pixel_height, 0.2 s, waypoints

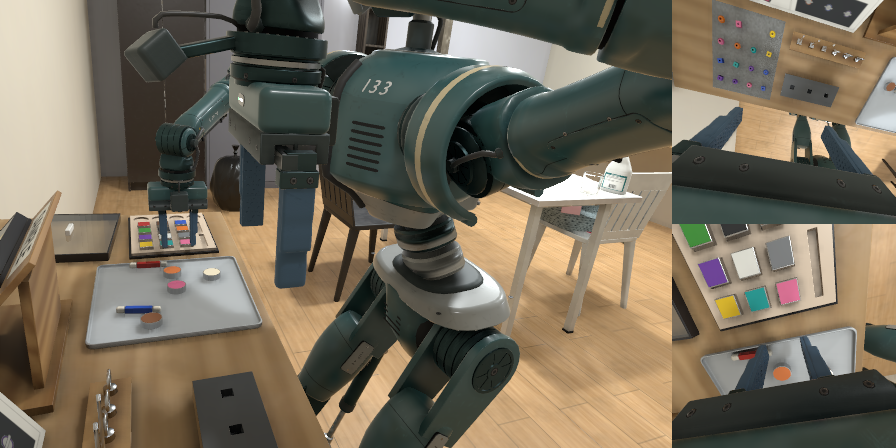R -292 403 922, 0 100 0, 93 0 38, 45. L -41 146 355, 0 100 0, -37 0 93, 110. Base. Camera 455, 3 34 94, 100 -9 0

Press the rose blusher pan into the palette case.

R177249052499500500500 L268236309
